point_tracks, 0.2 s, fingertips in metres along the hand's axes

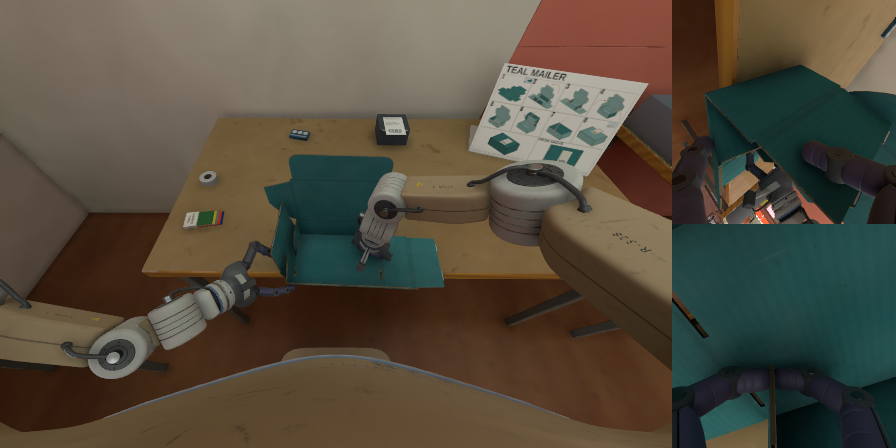R 92 81 716, 1 35 94, -89 -42 17, 0, tips 0 -18 125, 0 -2 127. L -137 92 587, 52 -28 80, -31 -94 -13, 78, tips 0 22 130, 0 -73 148. Base. Head 0 55. Camera 632, 0 -57 -82
0: (371.4, 238.6, 0.603)
1: (369.2, 251.9, 0.714)
2: (363.1, 248.9, 0.717)
3 thumb: (0.000, -0.018, 0.125)
4 index: (0.000, -0.002, 0.127)
10: (236.9, 284.9, 0.491)
11: (271.8, 242.0, 0.581)
12: (285.6, 279.2, 0.594)
13 thumb: (0.000, 0.022, 0.130)
14 index: (0.000, -0.073, 0.148)
base: (0.000, 0.000, 0.000)
head: (0.000, 0.961)

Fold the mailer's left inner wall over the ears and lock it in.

0: (371.4, 241.7, 0.612)
1: (368.8, 254.5, 0.723)
2: (362.8, 251.6, 0.726)
3 thumb: (0.000, -0.013, 0.126)
4 index: (0.000, -0.011, 0.123)
10: (237.4, 284.6, 0.492)
11: (272.3, 242.2, 0.582)
12: (285.8, 278.6, 0.595)
13 thumb: (0.000, 0.023, 0.130)
14 index: (0.001, -0.071, 0.148)
